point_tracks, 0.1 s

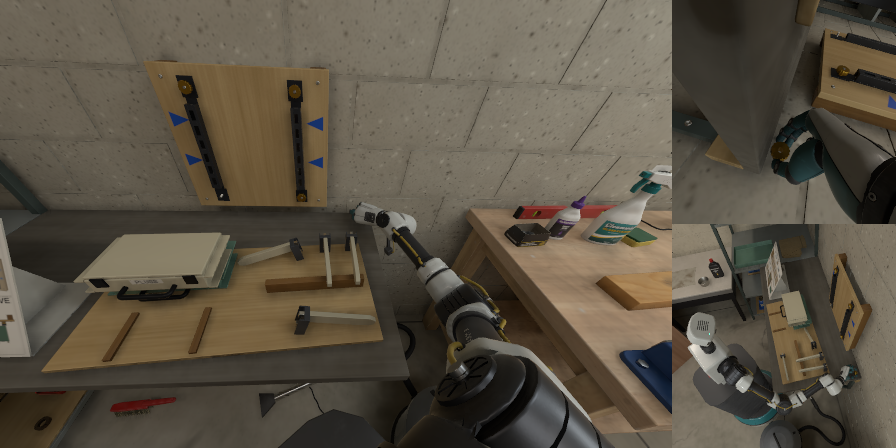R 104 -42 904, 0 -24 97, -99 -12 -3, 23, tips 15 26 124, 24 65 125, 6 65 124, -10 40 61, -21 40 55. Base. Head -37 36. Camera 557, 4 -78 -63
0: (364.6, 219.4, 0.787)
1: (366.0, 213.3, 0.904)
2: (355.4, 212.1, 0.903)
3: (0.015, 0.026, 0.124)
4: (0.024, 0.065, 0.125)
5: (0.006, 0.065, 0.124)
6: (-0.010, 0.040, 0.061)
7: (-0.021, 0.040, 0.055)
base: (0.000, 0.000, 0.000)
head: (-0.639, 0.620)

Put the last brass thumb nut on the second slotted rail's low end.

0: (366.9, 213.1, 0.751)
1: (366.3, 207.5, 0.868)
2: (359.0, 206.7, 0.867)
3: (0.017, 0.043, 0.120)
4: (0.023, 0.055, 0.122)
5: (0.006, 0.057, 0.122)
6: (-0.010, 0.040, 0.058)
7: (-0.021, 0.040, 0.054)
